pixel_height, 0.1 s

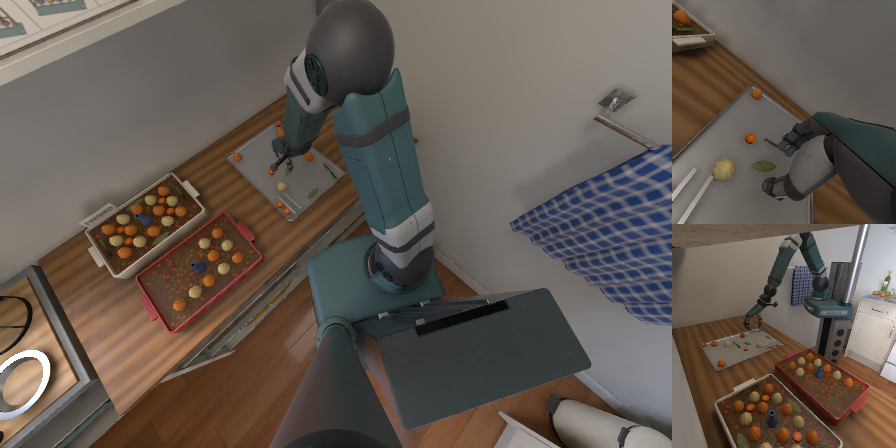R -183 674 501, -3 100 0, -58 -1 82, 45, tips 15 17 124, 21 77 125, 4 77 125. Base. Camera 790, 0 93 36, 100 0 0

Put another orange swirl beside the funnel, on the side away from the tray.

R294151114500511499501t500500500i500501500m500501500 B500500500
